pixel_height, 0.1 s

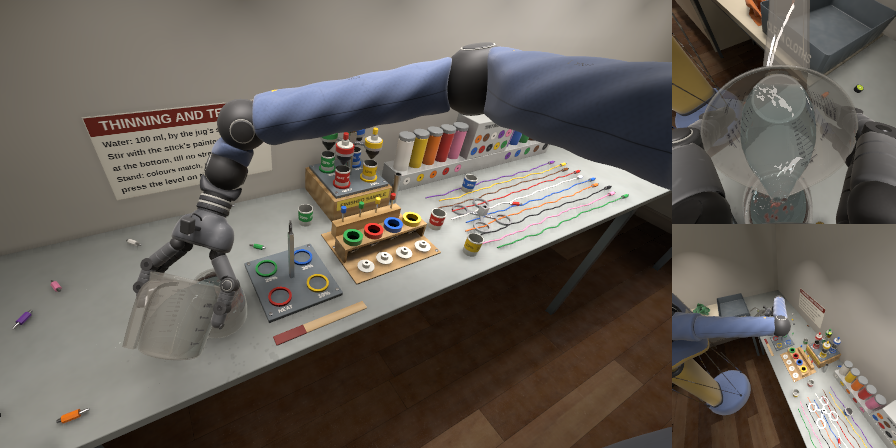R -248 516 374, -23 66 -71, -96 -5 26, 116, tips 0 -76 175, 15 61 178, -15 62 178. Base. Camera 695, 4 63 77, 100 -7 0

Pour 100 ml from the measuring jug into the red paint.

R180303181499500500485t500518504i499479500m501479501 B500500500
